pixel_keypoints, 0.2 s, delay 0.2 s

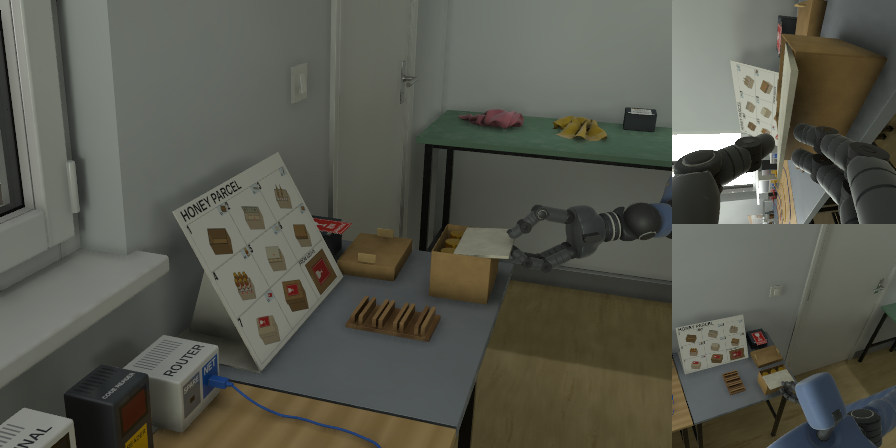R 374 38 1567, -98 17 -7, 14 94 32, 19, tips 0 -22 177, 15 20 178, -15 20 178. Base. Camera 661, 2 -94 -33

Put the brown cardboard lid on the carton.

R742497491686516495689536494t500500500i500500500m500500500 B500500500
